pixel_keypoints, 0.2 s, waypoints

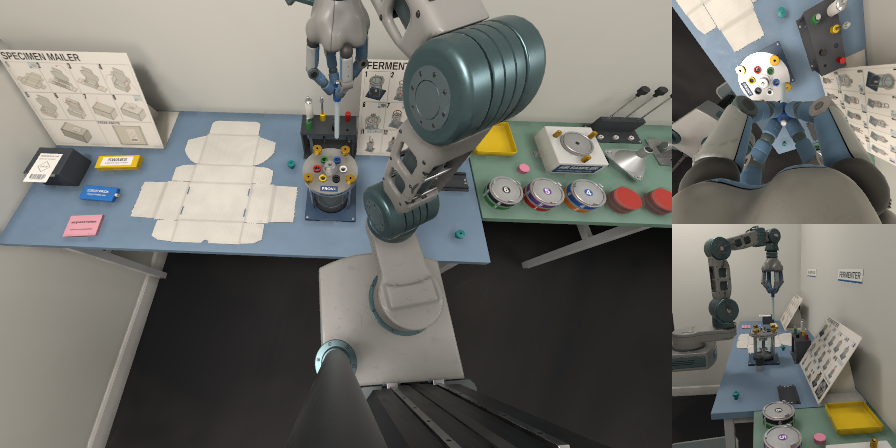R 3 -295 525, -1 39 92, 95 -28 13, 13, tips 0 -16 158, 16 0 158, 0 16 158, -17 0 157. Base. Camera 757, 0 -40 -92

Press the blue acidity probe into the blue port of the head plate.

R501214498496310499506307495t500508496i487500493m500485492r511500495 B500500500
